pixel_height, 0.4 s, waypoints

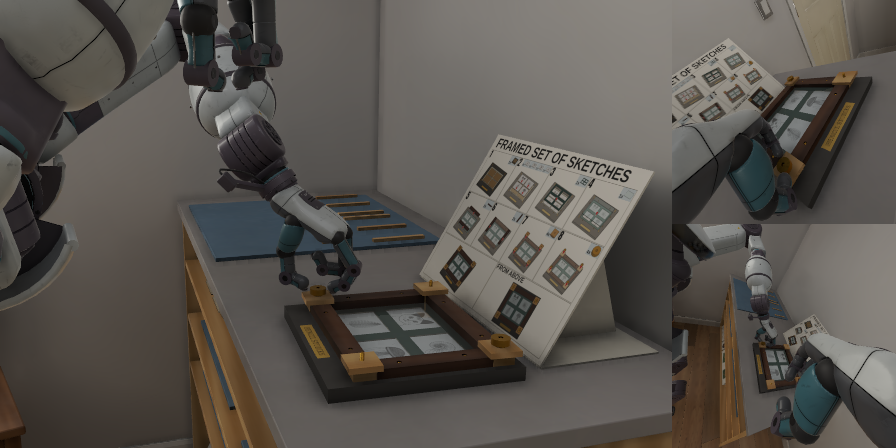R -96 44 682, 0 100 0, 38 0 93, 16, tips 24 32 133, 26 84 135, 8 55 93. L -26 381 1096, 1 100 -1, -96 2 29, 17, tips 24 -32 133, 26 -84 135, 9 -55 93. Base. Camera 427, 0 24 97, 100 0 0

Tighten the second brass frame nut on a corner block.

R231091384500500500501t500500500m500500500 L317290048501411500499t500500499i500501500m500500499 B500500500
